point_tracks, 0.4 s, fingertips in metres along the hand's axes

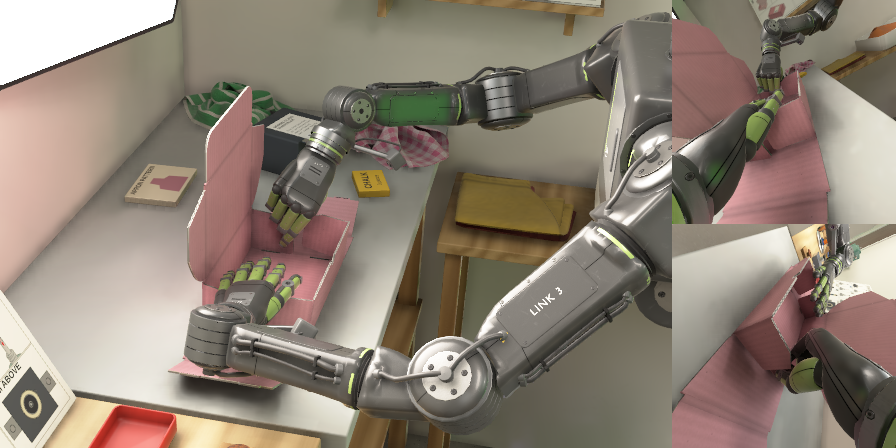R -78 21 1662, -45 73 51, -21 47 -86, 0, tips 15 42 123, 16 53 125, 7 45 62, -10 43 56, -22 42 51. L -91 151 1469, 15 55 82, -6 83 -55, 27, tips 56 -105 72, 27 -141 100, 4 -153 102, -18 -145 97, -40 -123 85. Base. Camera 856, 3 -87 -48
0: (319.4, 178.5, 1.600)
1: (286.4, 233.5, 1.670)
2: (283.2, 239.7, 1.653)
3 thumb: (0.015, 0.042, 0.123)
4 index: (0.016, 0.053, 0.125)
5 middle: (0.007, 0.045, 0.062)
6 ring: (-0.010, 0.043, 0.056)
7 little: (-0.022, 0.042, 0.051)
10: (249.5, 289.8, 1.371)
11: (267.0, 349.0, 1.456)
12: (270.1, 318.4, 1.482)
13 thumb: (0.056, -0.105, 0.072)
14 index: (0.027, -0.141, 0.100)
15 middle: (0.004, -0.153, 0.102)
16 ring: (-0.018, -0.145, 0.097)
17 little: (-0.040, -0.123, 0.085)
base: (0.000, 0.000, 0.000)

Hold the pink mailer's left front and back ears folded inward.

0: (319.5, 180.9, 1.601)
1: (287.3, 236.0, 1.672)
2: (284.1, 242.3, 1.655)
3 thumb: (0.022, 0.069, 0.109)
4 index: (0.022, 0.027, 0.110)
10: (247.6, 293.9, 1.377)
11: (265.9, 354.5, 1.461)
12: (269.0, 322.4, 1.489)
13 thumb: (0.057, -0.102, 0.076)
14 index: (0.027, -0.144, 0.096)
15 middle: (0.005, -0.153, 0.102)
